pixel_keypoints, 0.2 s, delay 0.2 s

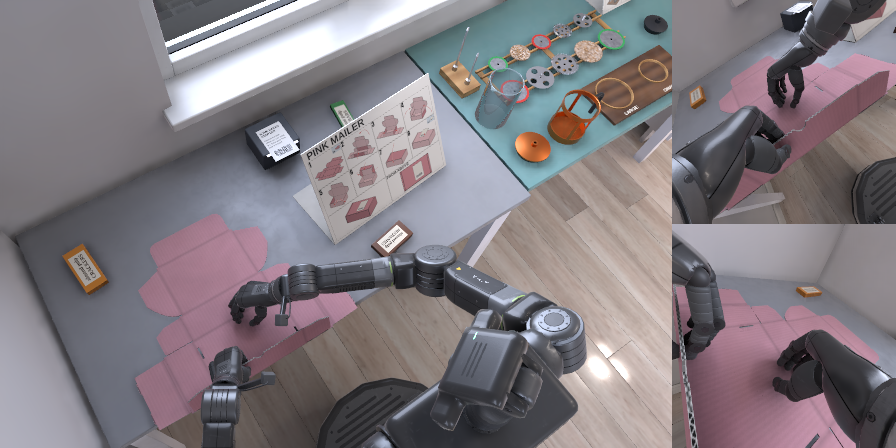R -224 241 1441, -25 67 70, -95 -32 -2, 18, tips 15 31 124, 21 64 125, 4 65 125, -13 67 122, -28 67 109. L -208 338 1347, 22 37 90, 37 82 -43, 0, tips 15 -45 120, 16 -57 124, 4 -55 123, -12 -55 122, -28 -57 109. Base. Camera 1428, 5 -44 -89

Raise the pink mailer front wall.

R418602508421649507403640508t500490502i500500500m500500501r500501501l500501500 L377668531405705512404695515t503478489i503519492m501504497r500500500l500500500 B500500500
